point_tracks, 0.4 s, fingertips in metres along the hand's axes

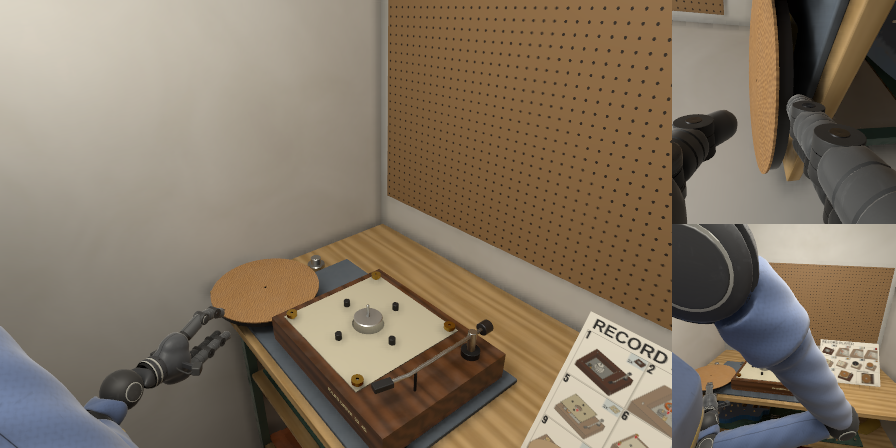R -290 264 1093, 45 -20 87, -7 96 26, 40, tips 0 -48 183, 15 12 189, -15 18 190. Base. Camera 796, -5 -88 -47
0: (177.4, 354.9, 0.988)
1: (214.8, 320.9, 1.085)
2: (214.9, 343.2, 1.100)
3 thumb: (0.000, -0.048, 0.183)
4 index: (0.015, 0.012, 0.189)
5 middle: (-0.015, 0.018, 0.190)
base: (0.000, 0.000, 0.000)

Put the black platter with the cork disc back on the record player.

0: (177.1, 355.2, 0.987)
1: (214.6, 321.4, 1.084)
2: (214.6, 343.1, 1.099)
3 thumb: (0.000, -0.045, 0.179)
4 index: (0.015, 0.019, 0.190)
5 middle: (-0.015, 0.019, 0.190)
